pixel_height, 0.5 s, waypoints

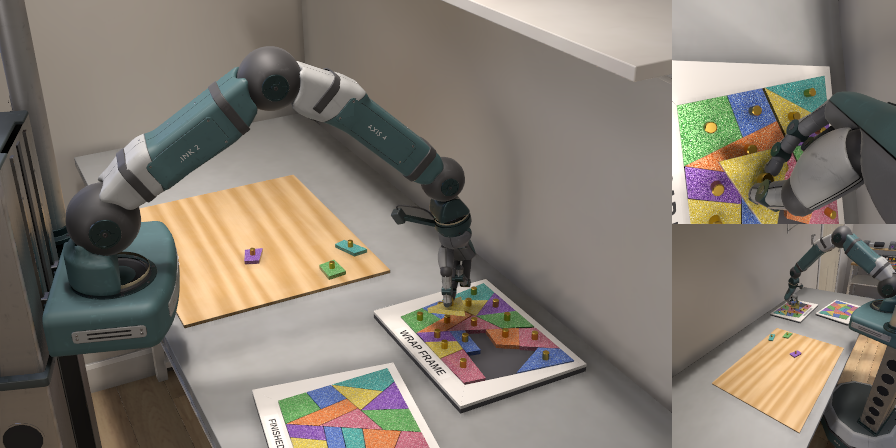R 179 910 1433, -6 86 -50, 45 47 76, 5, tips 20 22 126, 21 43 117, 5 40 64. Base. Camera 985, -2 46 89, 100 4 0

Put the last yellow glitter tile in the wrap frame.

R506332058514560488495t501507499i498495497m500500500 B500500500
